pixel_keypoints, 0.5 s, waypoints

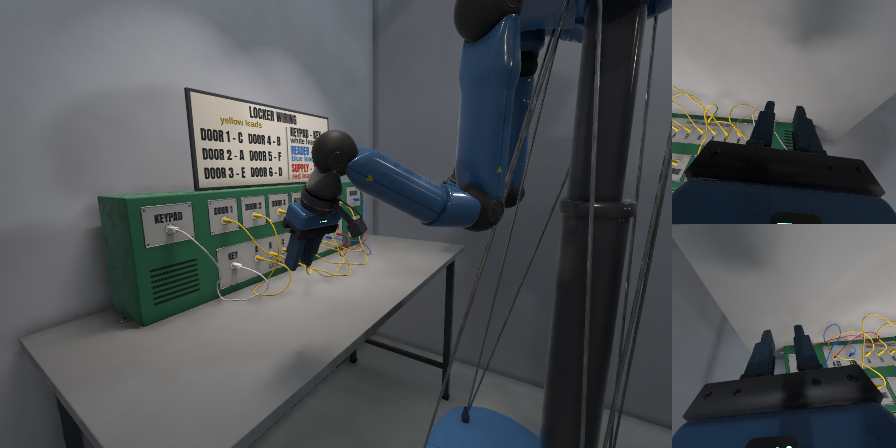R 449 -64 1322, -40 84 36, -45 16 -88, 29. L -72 71 604, -31 83 47, -69 14 -71, 28. Base. Camera 1157, -2 -99 -17

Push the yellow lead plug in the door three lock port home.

done
